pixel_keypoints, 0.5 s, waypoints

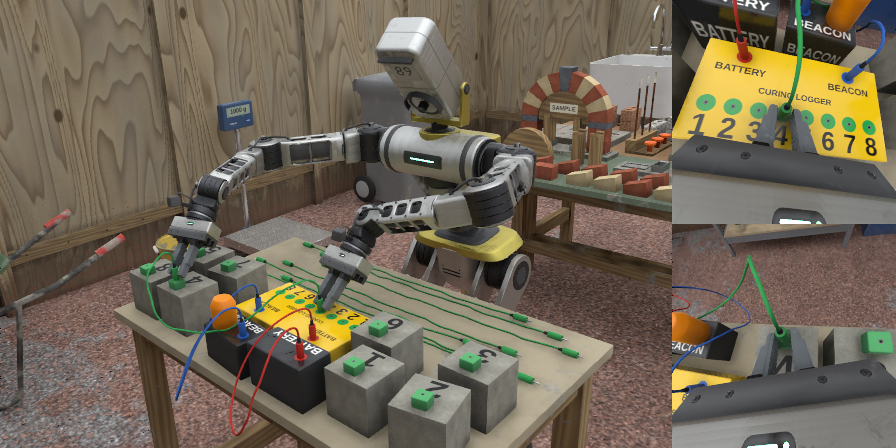R -355 105 1448, -31 89 -32, -87 -13 48, 20. L -27 169 1394, -50 84 -18, -65 -23 73, 20. Base. Camera 724, -5 -93 -35

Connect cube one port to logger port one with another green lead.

R368477506356550507341545508 L521522502488589505501598501 B500500500
